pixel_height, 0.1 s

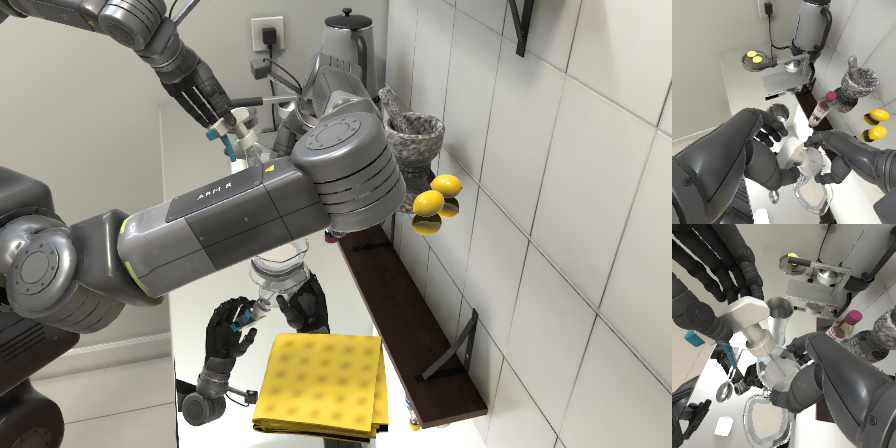R -106 501 898, -41 88 -23, -7 22 97, 53, tips 13 15 124, 21 82 126, 4 84 125, -12 83 122, -27 79 109. L -174 400 920, 56 82 -14, 18 -29 -94, 52, tips 15 -13 124, 21 -80 125, 4 -79 125, -13 -75 121, -28 -79 110. Camera 622, 0 55 83, 100 0 0

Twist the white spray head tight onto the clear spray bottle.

R272175121500500500485t503540488i499476496m500487498r500493499l500500500 L228114223500500500501t500501500i500499500m500497500r500493500l500495499
